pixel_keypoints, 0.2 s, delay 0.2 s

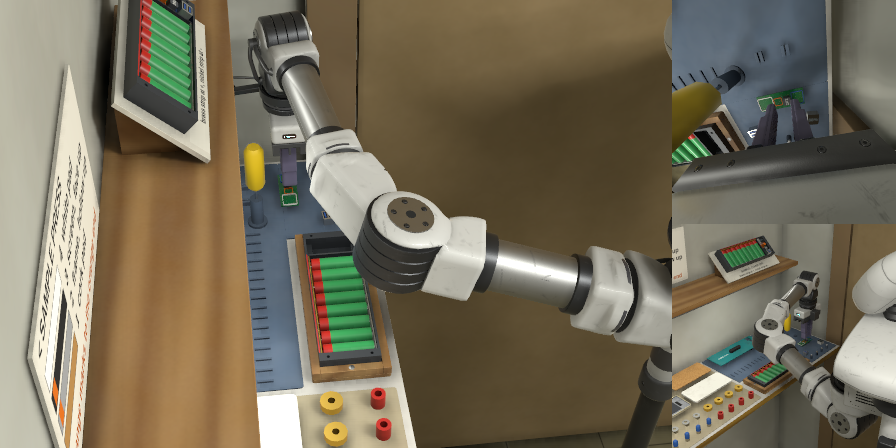R -68 -77 1520, 0 73 68, -11 -68 73, 20. Camera 1021, 0 -73 -68

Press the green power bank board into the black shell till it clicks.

R447318503451432503449404503
